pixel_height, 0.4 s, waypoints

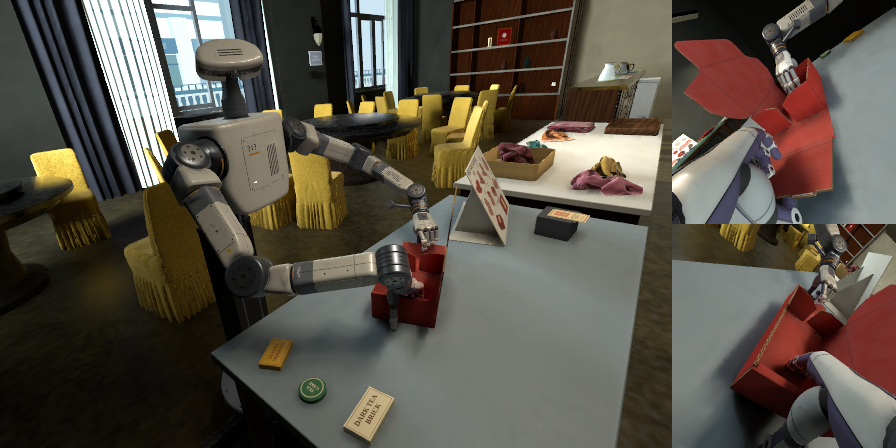R 121 577 717, 0 100 -5, 42 4 91, 96, tips 15 -12 123, 21 106 124, 4 107 125, -13 107 122, -28 103 103. L 254 585 1049, 0 94 -34, 1 34 94, 27, tips 16 -18 107, 16 -76 108, 7 -44 74, -10 -40 66, -22 -39 60. Base. Camera 597, -3 40 92, 100 8 0

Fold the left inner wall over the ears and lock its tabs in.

R398318001494500506500t500500500m500497502r500500500l500501500 L421241063492500500499t500500500i500499500m500500500r500500500l500500500 B500500500
